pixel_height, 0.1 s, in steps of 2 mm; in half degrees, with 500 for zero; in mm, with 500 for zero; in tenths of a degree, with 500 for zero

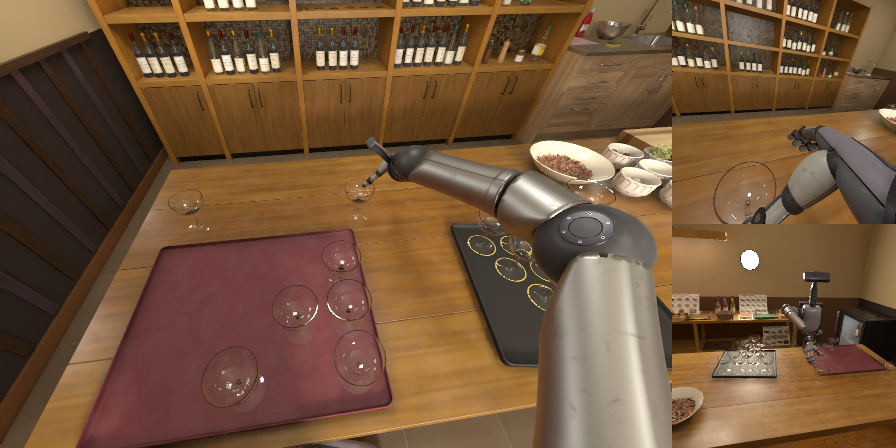R 106 410 578, -53 77 36, 56 0 83, 81, tips 13 -19 99, 17 97 100, 3 98 101, -10 98 97. Base. Camera 1499, 0 72 69, 100 0 0

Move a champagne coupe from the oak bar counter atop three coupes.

R359175535506500508500t501500500i500500500m500500500r500500500 B500500500
